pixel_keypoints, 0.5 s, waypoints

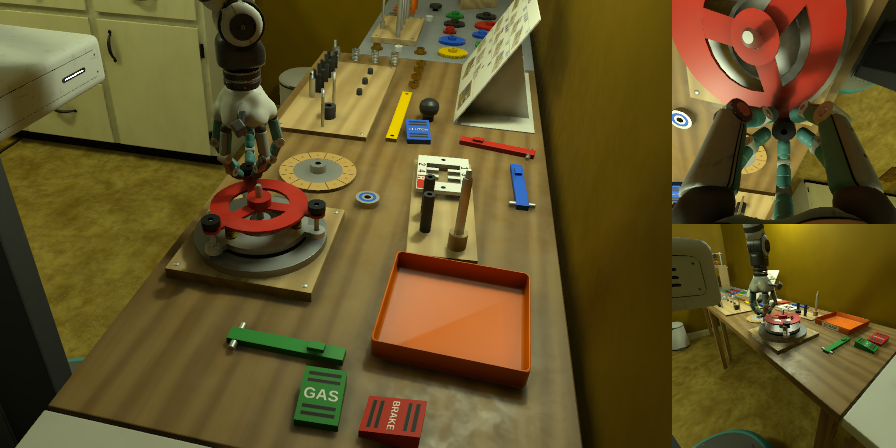R -154 -102 1041, -2 83 56, -62 -45 64, 33, tips 0 -25 146, 23 -7 146, 14 20 146, -15 19 146, -24 -8 146. Camera 613, 2 -82 -56

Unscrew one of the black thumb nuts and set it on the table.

R408316500404423494420402505t500498501i502499500m500500500r499501500l499500500
